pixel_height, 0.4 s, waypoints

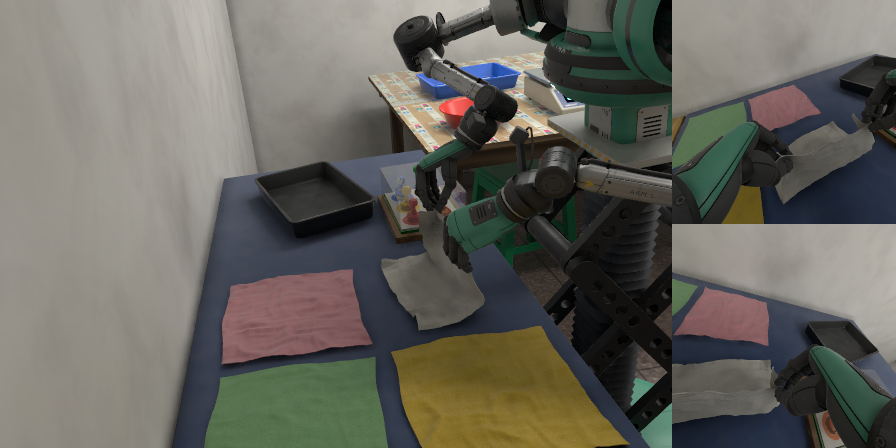R 139 483 1004, -8 97 -22, -93 0 36, 0, tips 15 42 123, 22 55 126, 4 51 124, -13 49 122, -27 51 109. L 159 483 829, -2 89 46, 100 1 4, 0, tips 18 -48 123, 22 -62 127, 4 -47 126, -12 -47 122, -28 -49 109. Base. Camera 608, -5 44 90, 99 11 0

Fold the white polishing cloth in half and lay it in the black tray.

R455222084501498499500t501506498i499495498m500500500 L486266085496499499500t498496498i499504499m501503498l500500500 B500500500
